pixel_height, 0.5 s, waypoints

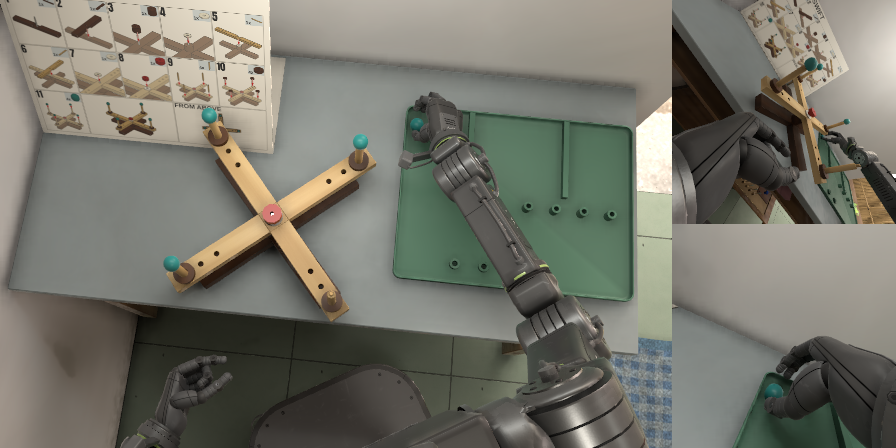R 145 1095 468, -29 91 29, 19 -24 95, 33, tips 13 16 105, 20 62 106, 6 62 105, -8 34 56, -18 33 50. L -175 1023 33, 91 -1 41, 37 -41 -83, 8, tips 12 -25 105, 13 -54 106, 6 -37 62, -8 -33 55, -18 -33 50. Base. Camera 1130, 0 97 25, 100 0 0

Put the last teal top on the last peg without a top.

R417124018500500499499t500501500i500499500m500499500r500500500l500500500 L221369107500500500501t500500500i499500500m500500500r500500500l500500500 B500500500
